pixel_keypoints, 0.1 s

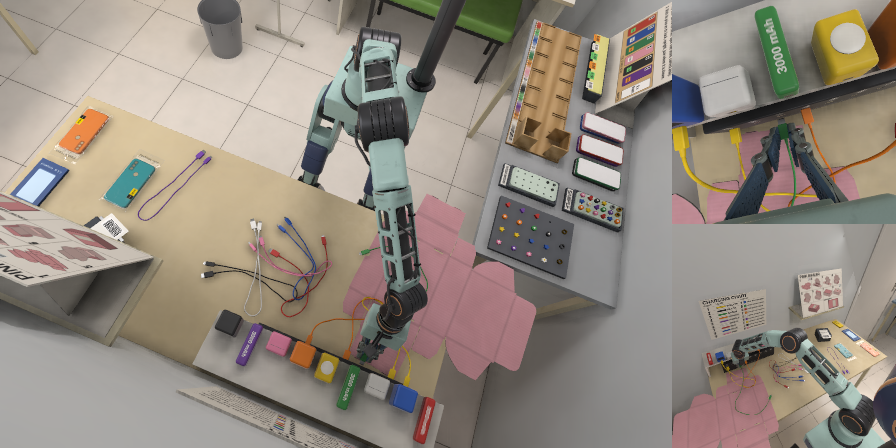R 79 335 993, -23 64 73, -92 -39 6, 15. Base. Camera 1105, 10 -37 -92

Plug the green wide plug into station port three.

R543661499531694500525689499 B500500500
